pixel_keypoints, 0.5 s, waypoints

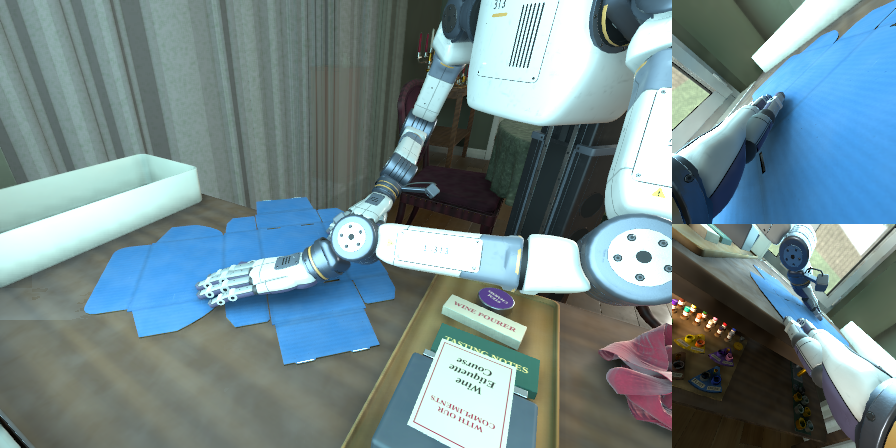R 64 64 779, -23 96 18, -55 3 -84, 33, tips 55 104 74, 26 147 93, 3 157 97, -18 148 93, -40 124 84. L -128 148 600, -34 83 44, 94 30 15, 31, tips 56 -104 74, 27 -145 95, 5 -156 99, -17 -146 96, -40 -123 85. Camera 1099, 2 -88 -47

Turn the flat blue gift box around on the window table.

R541467478533543476525546494t500500501i502493508m502495504r501493508l500499502 L445546471440634474414624475t500500500i500503503m499505506r499503503l500500500
